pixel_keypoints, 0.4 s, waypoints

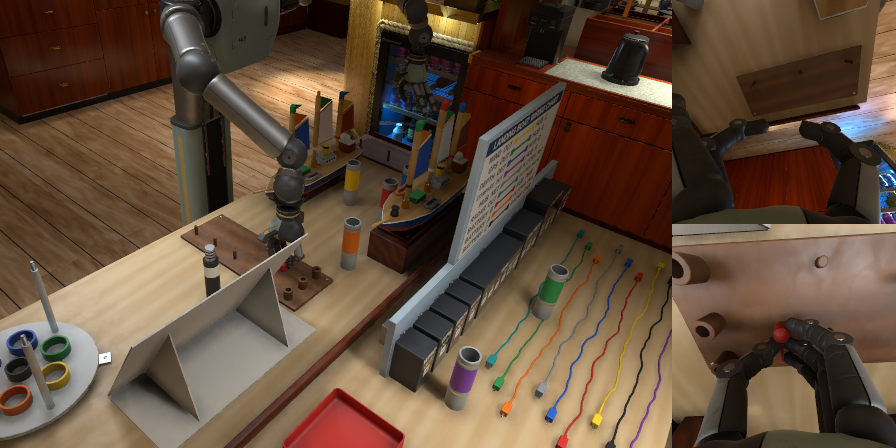R -133 99 1362, -9 82 57, -80 -40 45, 0, tips 0 -11 145, 23 11 147, 0 6 146, -23 5 147. L 253 -415 1770, -8 82 57, -56 -51 66, 32, tips 0 26 129, 23 -103 129, 0 -24 131, -23 -103 129. Base. Camera 1726, 7 -82 -57

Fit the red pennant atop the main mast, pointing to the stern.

R451487489t500505498i500495499m500497499r500498499 L577269500566315502578325498t500500500m500500500r500500500 B500500500
